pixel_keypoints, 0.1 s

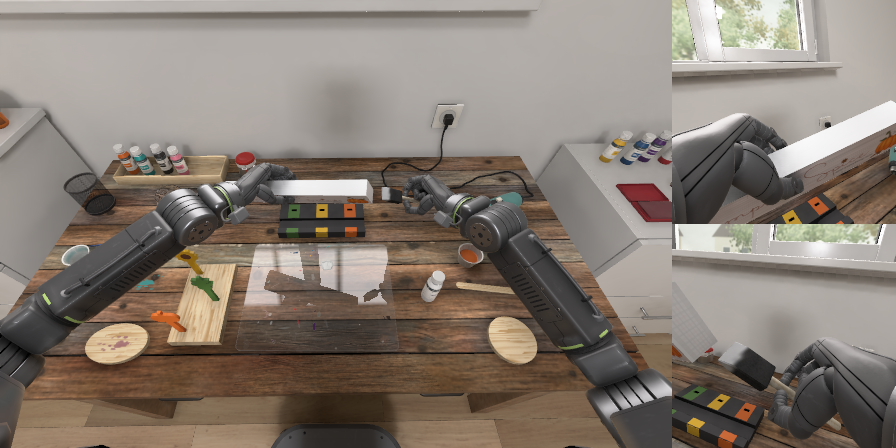R 145 -52 642, -61 22 76, 2 -96 29, 0, tips 15 29 90, 16 45 91, 5 38 52, -8 36 47, -18 35 43. L -90 -68 599, 70 21 68, -11 98 -19, 16, tips 13 -21 105, 17 -57 106, 4 -42 103, -10 -45 102, -24 -48 92. Base. Head 0 52. Camera 1439, 0 -62 -79

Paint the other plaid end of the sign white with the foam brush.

R606446515567487529567478527t500505498i501496498r500500500l500500500 L397416460444454500448438489t502486497i500510497m500500500r500500500l500500500 B500500500
